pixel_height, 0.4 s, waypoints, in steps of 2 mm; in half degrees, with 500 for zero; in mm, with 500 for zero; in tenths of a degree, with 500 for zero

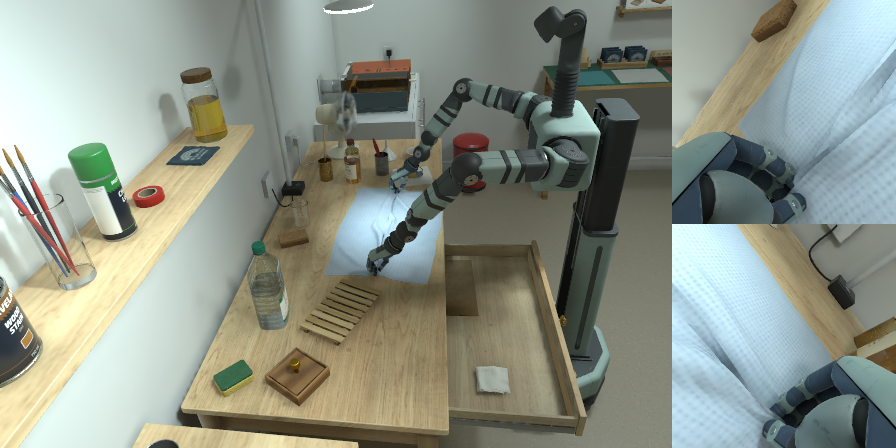R 158 1067 1857, -3 100 1, -98 -3 20, 0, tips 13 38 101, 16 50 104, 3 49 103, -10 47 102. L 38 1067 1328, -2 100 1, 97 2 -22, 0, tips 15 -39 101, 21 -50 104, 4 -50 104, -10 -49 102. Base. Camera 1858, -6 54 84, 99 10 0

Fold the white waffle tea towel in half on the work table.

R398191393500500499500t505526483i500479491m501490497r500498500 L379270393500500498501t503474484i496520492m500509496r500503500 B500500500
